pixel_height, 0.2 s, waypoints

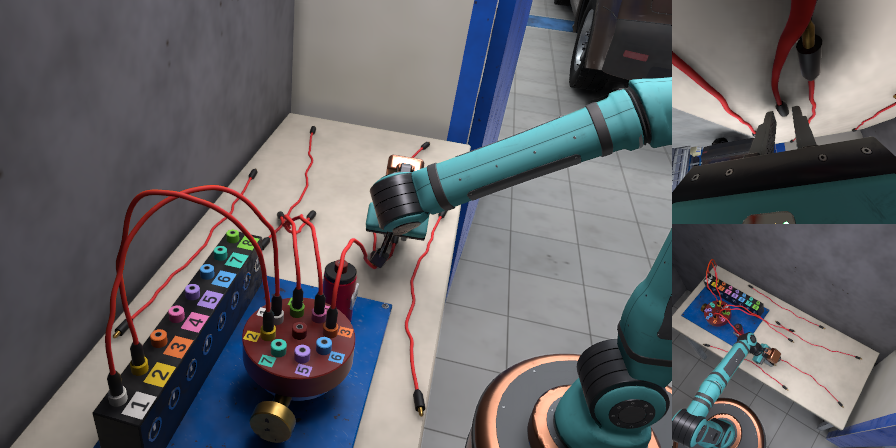R 171 679 977, 13 74 66, -98 0 19, 24. Base. Camera 704, 4 56 83, 100 -7 0

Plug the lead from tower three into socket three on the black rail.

R394235018500500500500 B500500500
